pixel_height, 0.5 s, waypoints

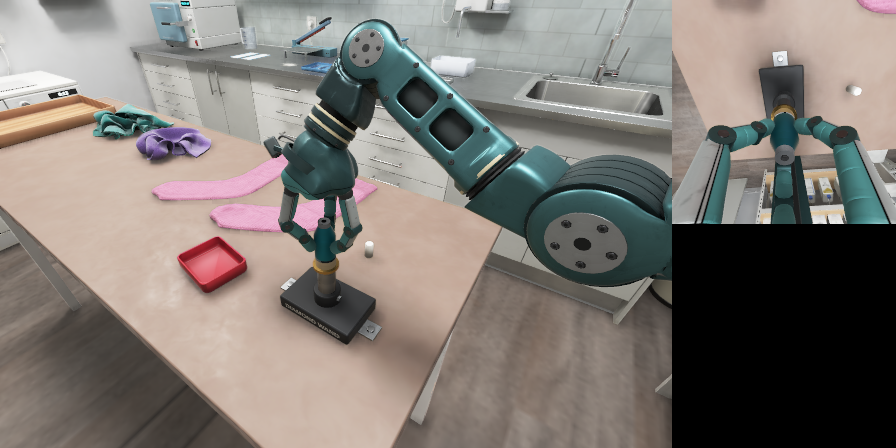R -21 304 374, 1 100 0, 94 -1 34, 26, tips 0 -21 152, 19 11 153, -18 10 152. Base. Camera 460, -1 60 80, 100 2 0

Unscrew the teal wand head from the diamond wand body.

R324236159500414501485t500518491i478487487m519489490 B499500500
